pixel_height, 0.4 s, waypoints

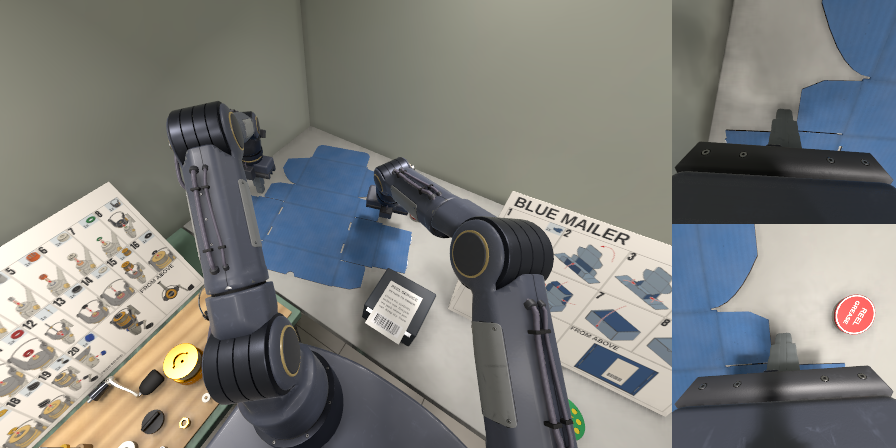R 146 651 545, 9 94 32, 96 0 -28, 0. L -237 654 650, 0 100 0, 96 0 -28, 0. Base. Head 33 52. Camera 666, 0 79 61, 100 0 0

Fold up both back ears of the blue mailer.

R383213013500500500501 L262189010500500500500 B500500500
